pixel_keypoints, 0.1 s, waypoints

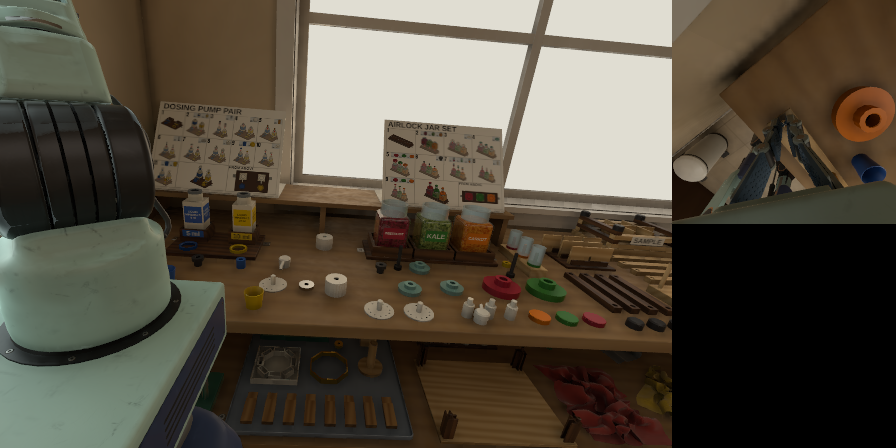R -554 124 689, -7 94 35, 34 -30 89, 10. Base. Camera 1289, 8 -93 -35

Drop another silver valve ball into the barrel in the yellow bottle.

R224486487232570494242564482 B500500500
